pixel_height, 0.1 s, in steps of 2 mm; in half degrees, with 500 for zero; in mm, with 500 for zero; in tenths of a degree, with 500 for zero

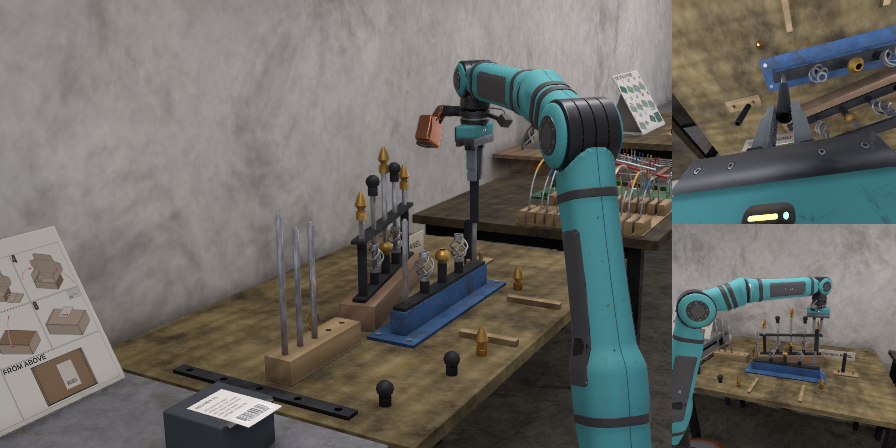R 315 368 1991, 0 100 0, -55 0 -84, 20. Base. Camera 1410, -1 23 97, 100 3 0

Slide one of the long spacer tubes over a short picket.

R474194497500500500480 B500500500
